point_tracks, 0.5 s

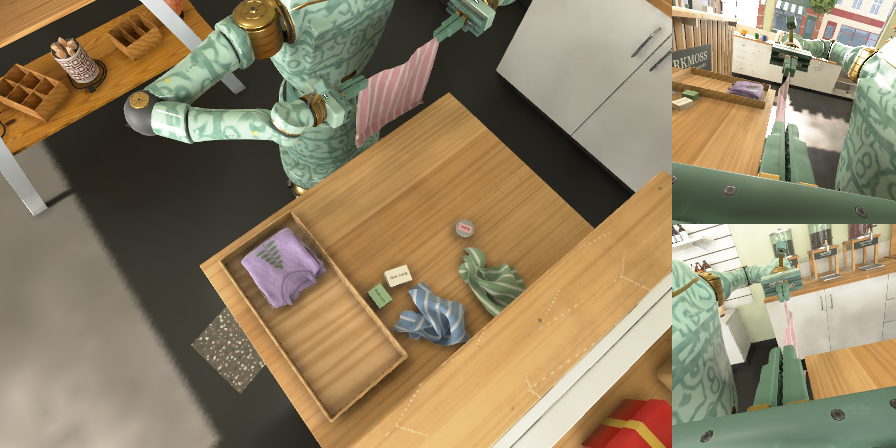R 57 -321 899, 78 -53 33, 62 74 -27, 2. L 250 -456 949, -78 62 -7, -62 -74 28, 2. Base. Camera 1011, -1 -34 -94
0: (318.1, 105.0, 0.859)
1: (356.9, 79.1, 0.902)
2: (363.0, 85.2, 0.896)
10: (476.7, 4.3, 0.958)
11: (436.0, 30.6, 0.952)
12: (442.2, 36.1, 0.946)
base: (0.000, 0.000, 0.000)

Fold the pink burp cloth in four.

0: (318.0, 104.8, 0.859)
1: (357.0, 79.1, 0.901)
2: (362.7, 84.9, 0.896)
10: (476.2, 4.3, 0.958)
11: (435.5, 30.6, 0.952)
12: (441.7, 36.0, 0.946)
